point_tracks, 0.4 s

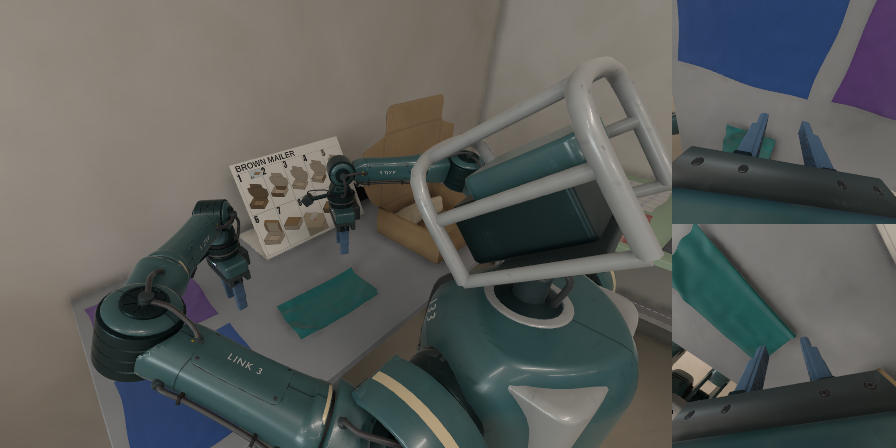R 17 53 904, 3 86 50, -19 -49 85, 44. L -222 164 751, 6 87 50, -66 -34 67, 43. Base. Camera 624, -2 -86 -52
0: (340.3, 202.9, 0.843)
1: (343.8, 249.6, 0.876)
2: (338.9, 236.7, 0.931)
10: (223.1, 252.4, 0.691)
11: (229.0, 290.0, 0.772)
12: (241.9, 303.8, 0.730)
base: (0.000, 0.000, 0.000)

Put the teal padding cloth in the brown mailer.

0: (339.1, 203.5, 0.818)
1: (339.1, 251.6, 0.852)
2: (341.0, 237.5, 0.907)
10: (200.1, 263.1, 0.642)
11: (207.5, 301.1, 0.725)
12: (220.7, 317.8, 0.681)
